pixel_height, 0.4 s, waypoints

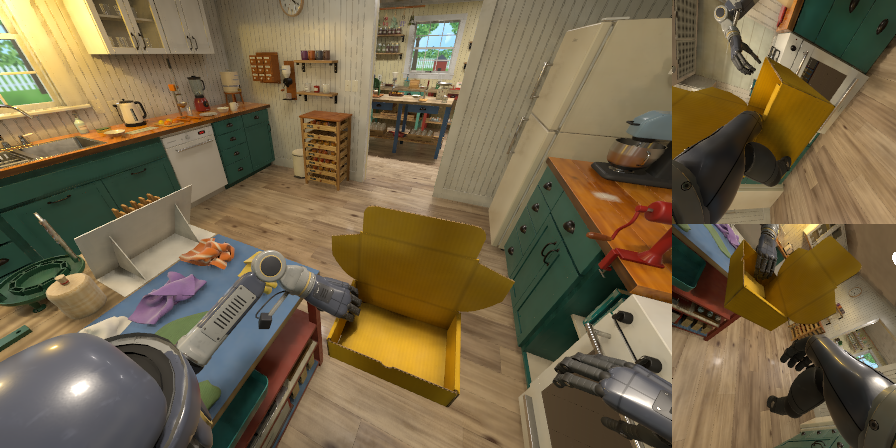R 409 464 149, 9 92 38, -61 -25 75, 56, tips 15 11 124, 21 82 125, 4 82 125, -13 83 122, -27 85 109. L 25 533 359, 39 86 32, -84 18 52, 3, tips 11 -37 121, 19 -56 123, 5 -55 126, -12 -56 122, -28 -57 110. Base. Head 26 36. Camera 655, 0 58 81, 100 0 0

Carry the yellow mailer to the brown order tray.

R585400192500500500501t500500500i500500500m500500500r500501500l500501500 L345312122500500500497t502479491i500513494m500509496r500502499l501502500 B608497501
